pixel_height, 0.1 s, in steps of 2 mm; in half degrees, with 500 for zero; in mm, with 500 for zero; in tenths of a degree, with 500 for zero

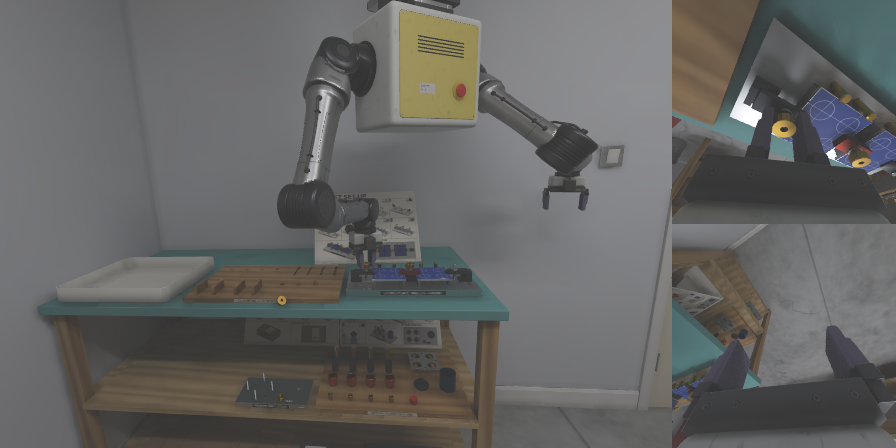R 781 191 1085, -1 100 0, 93 1 -37, 94. L 82 327 962, 0 100 0, 96 0 28, 27. Base. Camera 1228, -1 20 98, 100 4 0

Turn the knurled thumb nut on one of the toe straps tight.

R563205519500500500500 L365262450500561500473
